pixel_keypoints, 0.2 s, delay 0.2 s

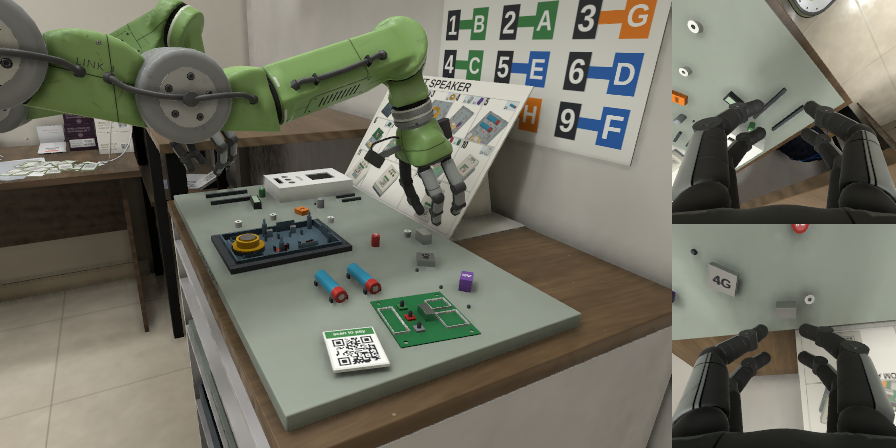R 165 -28 742, 31 84 45, -35 -34 88, 34, tips 18 -25 147, 18 25 147, -18 25 147, -18 -25 147. L -252 -120 895, 6 85 53, -94 -13 32, 44, tips 18 30 147, 18 -30 147, -18 -30 147, -18 30 147. Base. Camera 1184, 1 -93 -36

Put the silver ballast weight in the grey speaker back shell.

R579379510606486507587470512i500500500m500500500r500500500 L356317533354401531383405532i500499501m500500500r500500500 B500500500
